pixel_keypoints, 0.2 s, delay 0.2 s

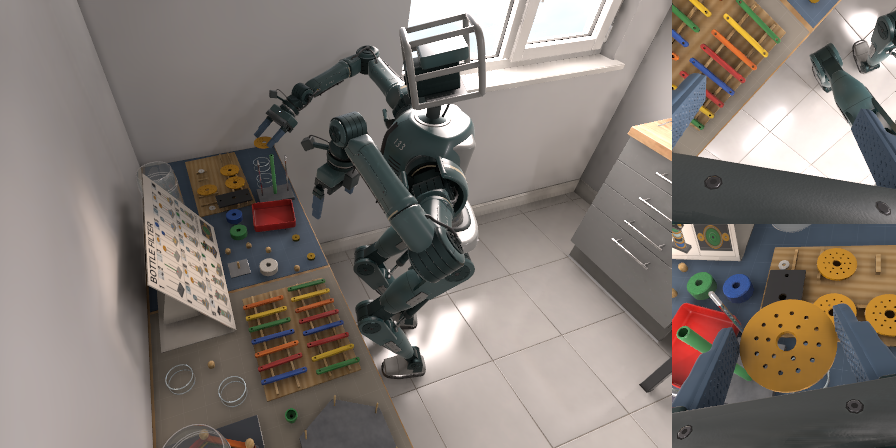R -252 -297 1448, -65 76 -1, -64 -54 55, 71. L -6 -56 987, -14 64 76, 64 -53 56, 110. Base. Camera 979, 2 -72 -69

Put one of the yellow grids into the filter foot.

R454328487442376486427363478 L504407500 B500500500
